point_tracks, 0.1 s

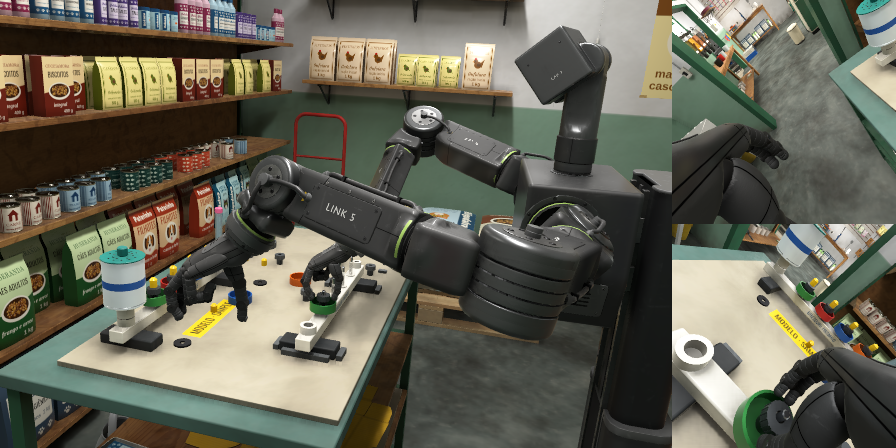R -29 152 1255, -3 96 28, -99 -7 14, 36, tips 13 15 104, 20 63 105, 5 63 105, -8 34 54, -18 33 49. L -166 116 774, -5 96 28, 100 6 -3, 69, tips 13 2 105, 20 -80 105, 5 -80 105, -8 -33 55, -18 -33 50. Base. Camera 598, 5 -96 -28
0: (323.0, 240.6, 1.222)
1: (334.5, 295.0, 1.251)
2: (309.0, 292.7, 1.259)
3: (0.013, 0.015, 0.104)
4: (0.020, 0.063, 0.105)
5: (0.005, 0.063, 0.105)
6: (-0.008, 0.034, 0.054)
7: (-0.018, 0.033, 0.049)
10: (209.1, 223.8, 0.741)
11: (243.3, 312.9, 0.773)
12: (176.5, 308.4, 0.776)
13: (0.013, 0.002, 0.105)
14: (0.020, -0.080, 0.105)
15: (0.005, -0.080, 0.105)
16: (-0.008, -0.033, 0.055)
17: (-0.018, -0.033, 0.050)
base: (0.000, 0.000, 0.000)

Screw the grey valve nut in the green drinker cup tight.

0: (323.6, 240.4, 1.223)
1: (333.6, 291.9, 1.268)
2: (309.9, 295.2, 1.245)
4: (0.020, 0.062, 0.105)
5: (0.004, 0.063, 0.105)
6: (-0.008, 0.034, 0.056)
10: (209.3, 223.7, 0.740)
11: (243.4, 312.9, 0.773)
12: (176.7, 308.4, 0.775)
13: (0.013, 0.001, 0.105)
16: (-0.008, -0.034, 0.055)
